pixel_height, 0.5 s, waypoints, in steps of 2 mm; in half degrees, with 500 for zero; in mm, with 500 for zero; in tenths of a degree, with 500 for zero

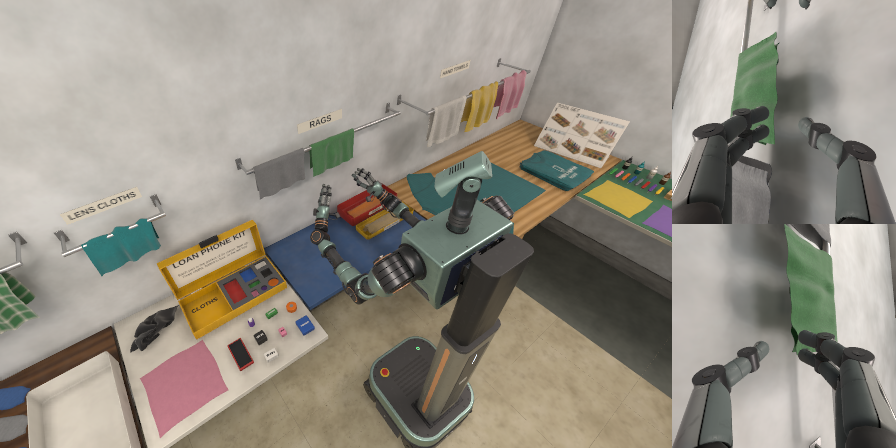R 72 970 1376, -77 -55 33, 36 -80 -49, 32, tips 0 -25 146, 12 24 146, -12 24 147. L -83 972 1264, 8 -49 87, -36 80 49, 32, tips 0 25 145, 12 -24 146, -12 -24 146. Base. Camera 2072, -2 69 73, 100 3 0

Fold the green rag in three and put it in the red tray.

R350162576504500502501t500499500i500501500 L318177572504499503501t500500500i500500500m500499500 B500500500
